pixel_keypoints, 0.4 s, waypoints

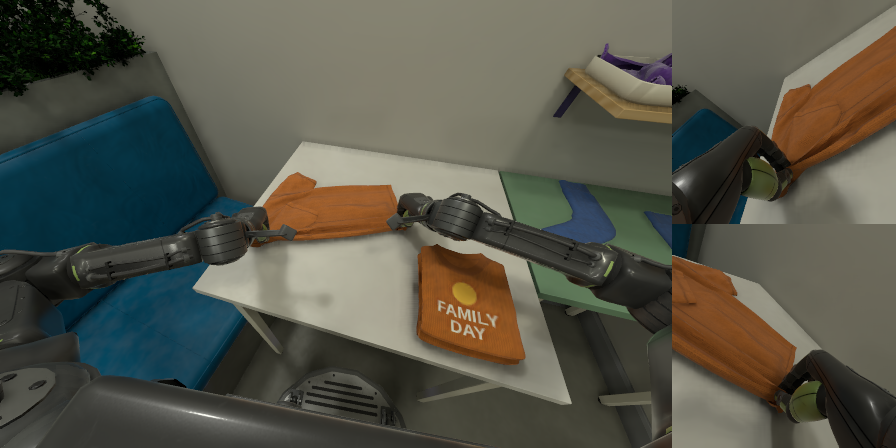R 179 -3 614, -4 49 87, -11 -87 48, 0, tips 18 46 122, 16 61 126, 4 53 124, -12 50 122, -27 52 109. L -183 32 586, -1 49 87, 11 86 -49, 0, tips 15 -44 122, 17 -59 126, 4 -56 126, -13 -50 122, -27 -51 110. Base. Head 9 49. Camera 491, 0 -66 -75

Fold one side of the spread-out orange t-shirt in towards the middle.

R580465495566508495564498495t502526485i504477490m501494496r500500500l500500500 L416487495429529495431518496t504473485i503524490m501511494r500500500l500500500 B500500500 E500500
